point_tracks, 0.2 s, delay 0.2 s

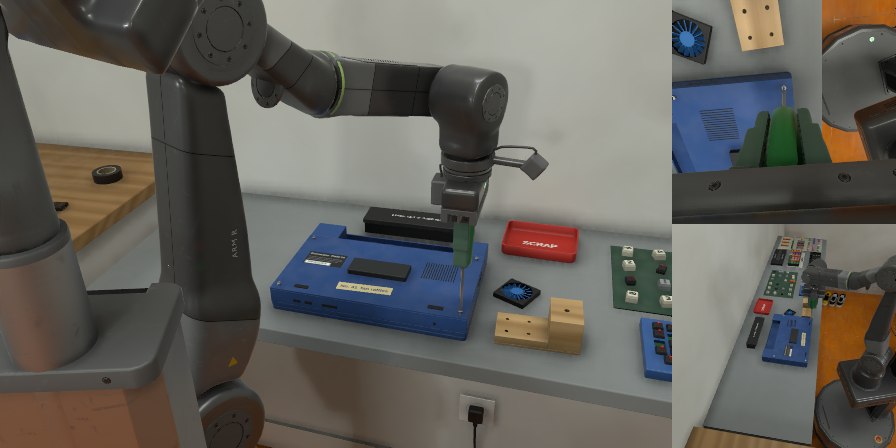R 180 40 901, 5 88 47, -34 45 -83, 24. Base. Camera 1438, -5 -88 -47
0: (465.9, 173.4, 0.845)
1: (464.6, 244.0, 0.919)
2: (459.3, 259.2, 0.883)
base: (0.000, 0.000, 0.000)

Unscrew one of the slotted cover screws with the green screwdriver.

0: (465.2, 173.8, 0.842)
1: (457.2, 248.5, 0.907)
2: (466.0, 254.7, 0.891)
